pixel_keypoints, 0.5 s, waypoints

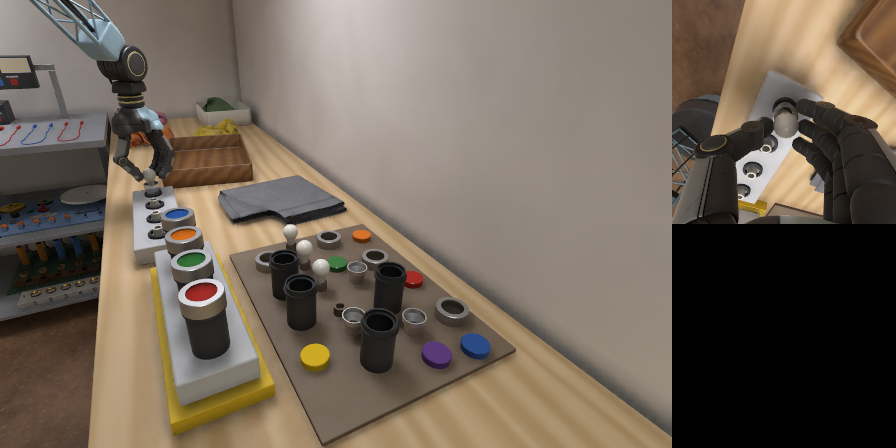R -522 -145 1044, -2 88 47, 65 -35 67, 31, tips 0 -26 175, 30 24 177, 0 29 178, -30 24 177. Camera 1279, 2 -89 -46

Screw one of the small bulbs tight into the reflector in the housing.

R302356499306420518318421481t500506499i500496500m500493499r500496500
